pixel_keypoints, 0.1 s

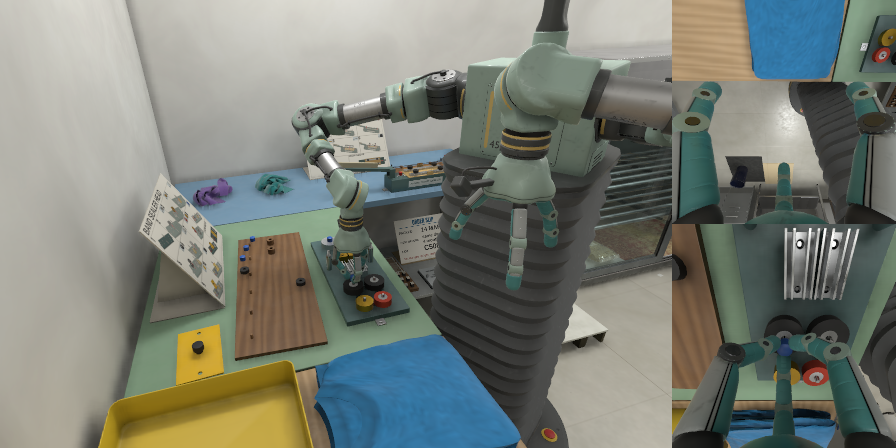R 45 138 1051, 4 89 46, 97 7 -23, 13, tips 0 -13 147, 13 7 146, -13 7 146. L 257 37 591, 4 89 46, -72 -29 63, 142, tips 0 82 147, 71 -41 147, -71 -41 147. Base. Camera 674, -4 -89 -46

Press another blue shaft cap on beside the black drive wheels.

R515519502512576501519576504t500507497i491495496m509494495 L681424500619511500725564500 B500500500
